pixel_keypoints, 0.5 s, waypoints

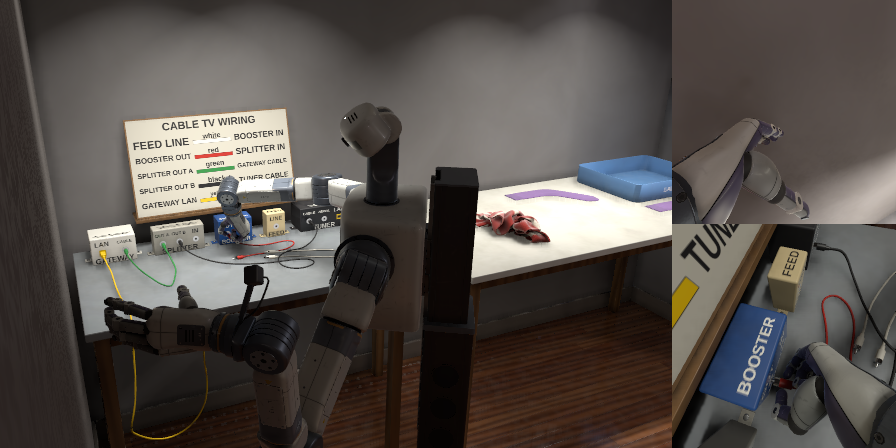R -372 49 2165, -58 63 51, 80 36 48, 8, tips 17 30 107, 18 63 108, 6 44 72, -10 41 63, -21 39 58. L -296 117 992, -63 -29 72, 77 -14 62, 96, tips 15 12 123, 21 -106 124, 4 -106 125, -13 -107 122, -28 -104 102. Base. Camera 849, 0 -93 -36

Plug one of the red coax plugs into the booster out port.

R408490497386519497396525500t500499500i500501500m500500502r500500503l500500501 B500500500
